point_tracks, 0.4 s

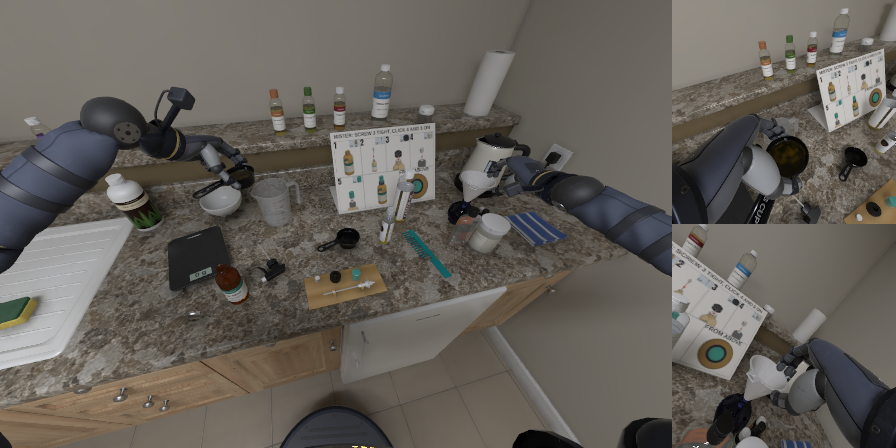R 463 -123 650, 2 19 98, 2 -98 19, 30, tips 15 25 125, 24 69 125, 7 69 125, -10 41 66, -21 39 60. L -229 -116 531, 50 58 64, 9 70 -71, 59, tips 15 -9 124, 24 -84 126, 6 -82 125, -10 -42 58, -22 -40 53. Base. Head -3 45. Camera 1516, 0 -71 -71
0: (528.5, 161.6, 0.533)
1: (495.3, 188.8, 0.646)
2: (493.3, 172.7, 0.655)
3: (0.015, 0.025, 0.125)
4: (0.024, 0.069, 0.125)
5: (0.007, 0.069, 0.125)
6: (-0.010, 0.041, 0.066)
7: (-0.021, 0.039, 0.060)
10: (192.6, 131.5, 0.454)
11: (234.7, 183.8, 0.503)
12: (241.9, 165.6, 0.559)
13: (0.015, -0.009, 0.124)
14: (0.024, -0.084, 0.126)
15: (0.006, -0.082, 0.125)
16: (-0.010, -0.042, 0.058)
17: (-0.022, -0.040, 0.053)
base: (0.000, 0.000, 0.000)
head: (-0.050, 0.784)

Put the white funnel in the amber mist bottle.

0: (516.9, 168.0, 0.565)
1: (487.3, 192.5, 0.679)
2: (485.7, 177.1, 0.688)
3: (0.014, 0.024, 0.124)
4: (0.024, 0.068, 0.125)
6: (-0.010, 0.041, 0.065)
7: (-0.021, 0.039, 0.059)
10: (192.5, 131.4, 0.454)
11: (235.4, 181.8, 0.508)
12: (241.3, 167.1, 0.553)
13: (0.015, -0.016, 0.124)
14: (0.023, -0.080, 0.126)
15: (0.006, -0.079, 0.125)
16: (-0.010, -0.042, 0.057)
17: (-0.021, -0.040, 0.053)
